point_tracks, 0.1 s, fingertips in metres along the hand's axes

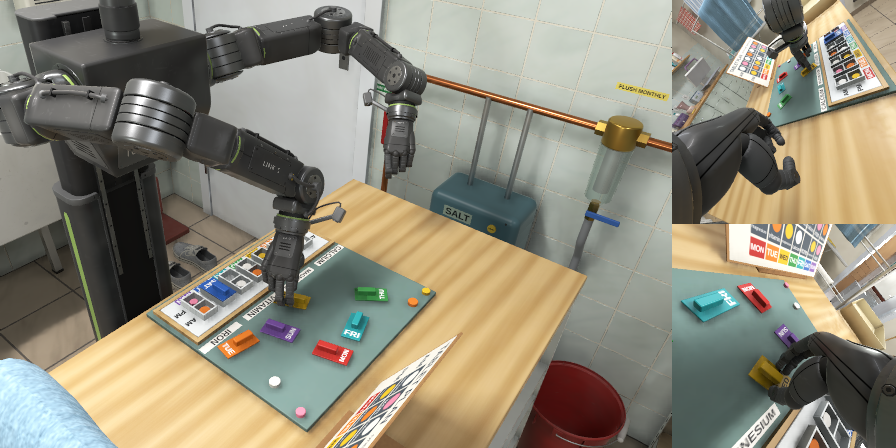R -83 126 992, -3 77 63, -25 61 -75, 23, tips 13 22 104, 20 57 105, 5 57 105, -8 34 55, -18 33 50. L 114 -106 1168, -5 83 56, 12 -55 82, 10, tips 15 -24 91, 15 -55 92, 5 -36 62, -8 -34 55, -18 -33 50. Base. Camera 699, 5 -82 -57
0: (288.2, 242.8, 0.916)
1: (293.1, 284.0, 1.009)
2: (285.8, 300.5, 0.976)
3 thumb: (0.013, 0.022, 0.104)
4 index: (0.020, 0.057, 0.105)
5 middle: (0.005, 0.057, 0.105)
6 ring: (-0.008, 0.034, 0.055)
7 little: (-0.018, 0.033, 0.050)
10: (394.2, 121.6, 1.101)
11: (388.3, 170.3, 1.180)
12: (387.8, 176.9, 1.156)
13 thumb: (0.015, -0.024, 0.091)
14 index: (0.015, -0.055, 0.092)
15 middle: (0.005, -0.036, 0.062)
16 ring: (-0.008, -0.034, 0.055)
17 little: (-0.018, -0.033, 0.050)
base: (0.000, 0.000, 0.000)

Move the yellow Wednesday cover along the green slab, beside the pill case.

0: (288.0, 242.8, 0.916)
1: (292.4, 284.7, 1.007)
2: (285.9, 299.8, 0.977)
3 thumb: (0.013, 0.024, 0.104)
4 index: (0.020, 0.054, 0.105)
5 middle: (0.005, 0.054, 0.105)
6 ring: (-0.008, 0.034, 0.056)
7 little: (-0.017, 0.032, 0.049)
10: (394.3, 121.6, 1.101)
11: (388.3, 170.3, 1.180)
12: (387.8, 176.9, 1.156)
13 thumb: (0.015, -0.023, 0.091)
